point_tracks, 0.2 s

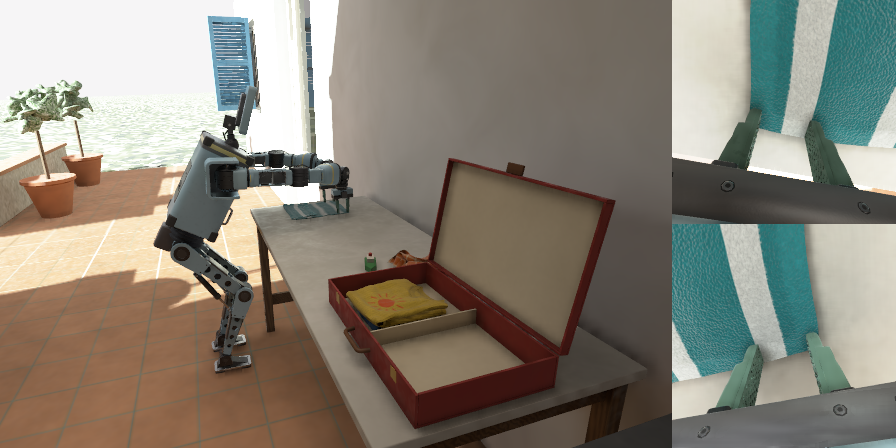R 38 -75 2348, 6 95 30, 95 -14 27, 44. L -41 -145 2573, 5 95 32, -95 14 -26, 44. Base. Camera 1480, -3 -95 -31
0: (340.8, 187.9, 2.312)
1: (336.4, 210.0, 2.339)
2: (347.4, 208.5, 2.356)
10: (327.1, 179.2, 2.535)
11: (323.1, 199.4, 2.565)
12: (333.3, 198.1, 2.582)
base: (0.000, 0.000, 0.000)

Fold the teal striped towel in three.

0: (340.8, 188.6, 2.313)
1: (336.4, 210.8, 2.341)
2: (347.5, 209.2, 2.358)
10: (327.1, 179.9, 2.537)
11: (323.1, 200.1, 2.566)
12: (333.4, 198.8, 2.583)
